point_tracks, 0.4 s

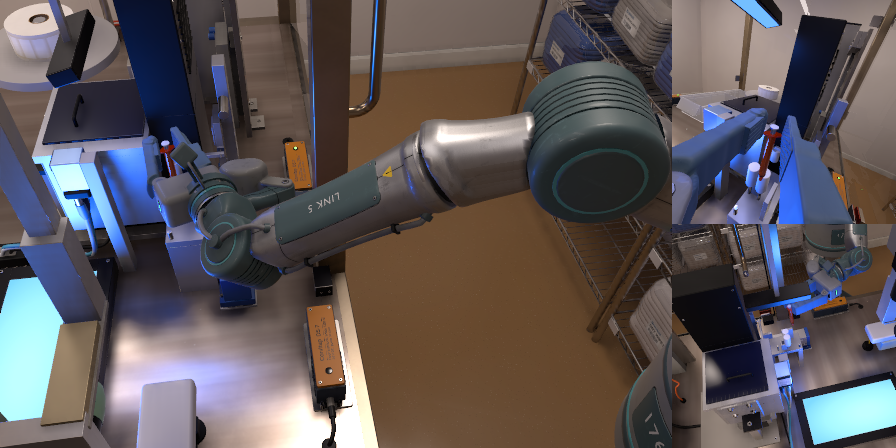R -227 -115 838, -50 -59 63, 87 -33 37, 22. Camera 848, 0 -68 -73
0: (203.7, 188.7, 0.762)
1: (158.6, 145.1, 0.830)
2: (187.6, 136.8, 0.846)

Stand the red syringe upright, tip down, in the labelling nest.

0: (193.1, 173.6, 0.789)
1: (152.0, 130.1, 0.856)
2: (174.0, 124.0, 0.869)
